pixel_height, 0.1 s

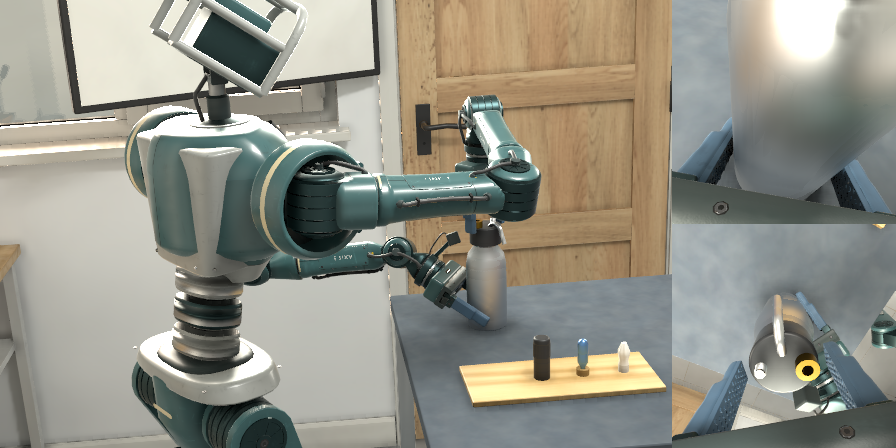R 242 613 1885, 0 100 0, -75 0 -66, 70. L 245 794 1884, 78 49 -37, -43 0 -90, 74. Base. Camera 822, -2 30 95, 100 6 0

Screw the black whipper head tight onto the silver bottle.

R484210228499442500500 L488310027500500500490 B500500500
